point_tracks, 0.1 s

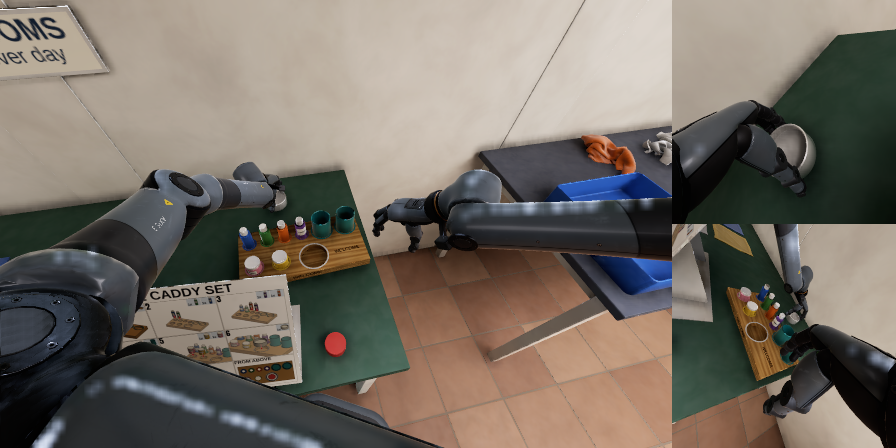R 142 33 634, 0 61 79, -80 -47 36, 73, tips 17 2 124, 28 91 125, 6 92 125, -13 40 66. L -224 -93 972, 0 62 78, -7 78 -62, 80, tips 16 3 124, 28 -93 125, 6 -93 125, -13 -40 67. Base. Head 16 52. Camera 736, 0 -62 -79
0: (405.1, 203.0, 0.539)
1: (412.0, 246.7, 0.617)
2: (377.7, 227.6, 0.651)
3: (0.017, 0.002, 0.124)
4: (0.028, 0.091, 0.125)
5: (0.006, 0.092, 0.125)
6: (-0.013, 0.040, 0.066)
10: (267.4, 172.3, 0.879)
11: (270.9, 207.8, 0.941)
12: (276.6, 188.1, 1.003)
13: (0.016, 0.003, 0.124)
14: (0.028, -0.093, 0.125)
15: (0.006, -0.093, 0.125)
16: (-0.013, -0.040, 0.067)
base: (0.000, 0.000, 0.000)
head: (0.282, 0.907)

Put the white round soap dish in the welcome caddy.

0: (404.9, 202.9, 0.540)
1: (411.9, 246.6, 0.618)
2: (377.6, 227.5, 0.651)
3: (0.017, 0.003, 0.124)
4: (0.027, 0.091, 0.125)
6: (-0.013, 0.040, 0.067)
10: (267.4, 172.3, 0.879)
11: (270.9, 207.9, 0.942)
12: (276.7, 187.9, 1.005)
13: (0.017, 0.005, 0.124)
14: (0.028, -0.092, 0.126)
15: (0.006, -0.093, 0.126)
